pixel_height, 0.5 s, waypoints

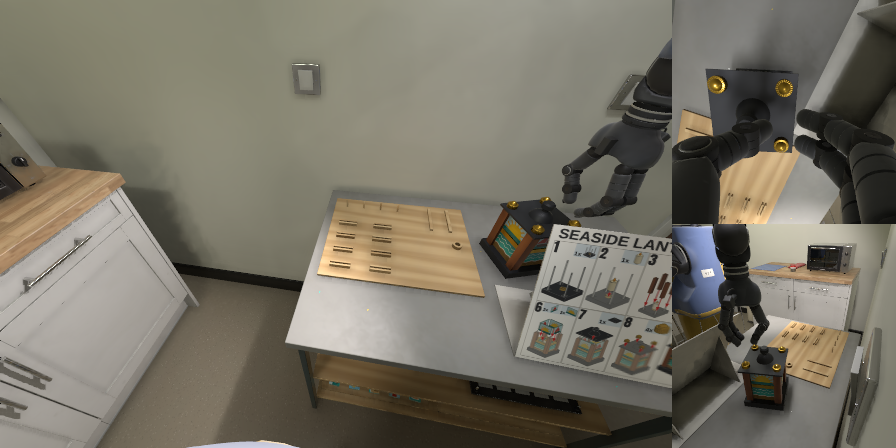R 545 364 466, 0 100 -1, 13 -1 -99, 24, tips 0 -24 177, 15 23 178, -15 23 178. Base. Camera 612, 0 68 74, 100 1 0

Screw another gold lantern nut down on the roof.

R585203238500391501501t500500500i500500500m500500500 B500500500
